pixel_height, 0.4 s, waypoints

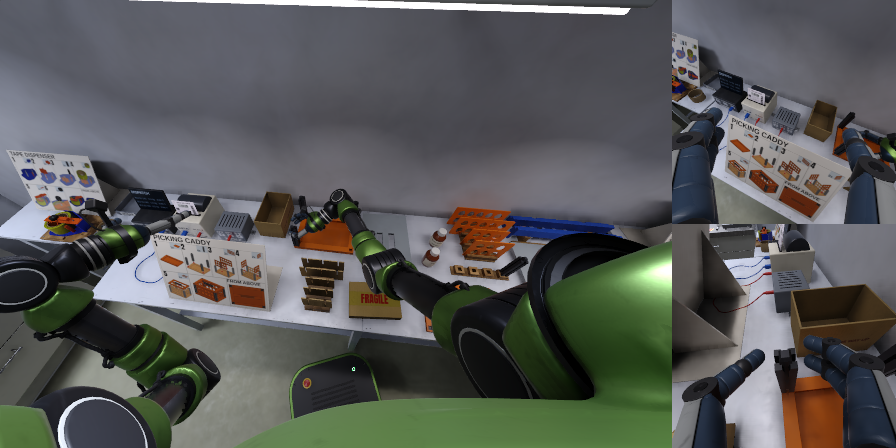R -174 759 531, -83 53 17, 18 -4 98, 42, tips 0 -30 145, 12 29 147, -12 29 146. L -442 433 321, -21 54 82, 97 0 24, 126, tips 0 75 145, 12 -74 147, -12 -74 147. Base. Camera 922, 0 81 58, 100 0 0

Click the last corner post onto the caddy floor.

R306221216500517501504t500497500i500502500m500502500 L151220488 B500500500
